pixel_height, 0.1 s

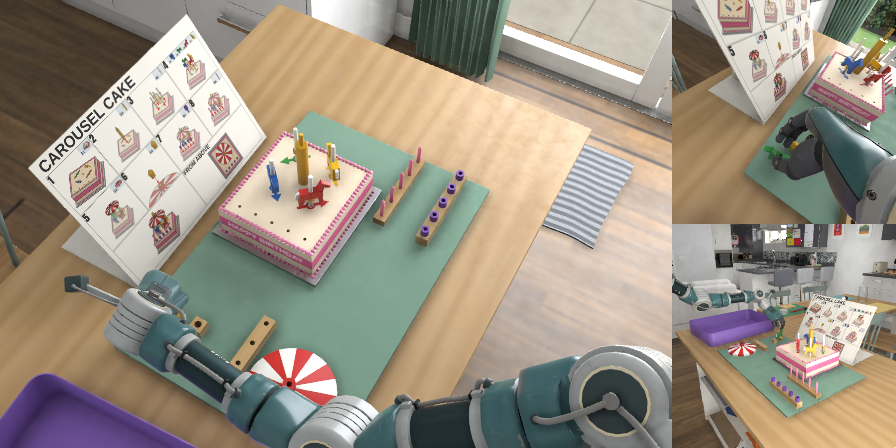R -320 1054 550, -38 93 4, 33 9 94, 20, tips 15 29 125, 24 64 126, 6 64 126, -10 40 66, -22 39 60. Base. Camera 1143, 0 82 57, 100 0 0

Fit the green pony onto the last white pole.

R143313079500500500506t500497500i500504500m500504500r500500500l500500500 B500500500
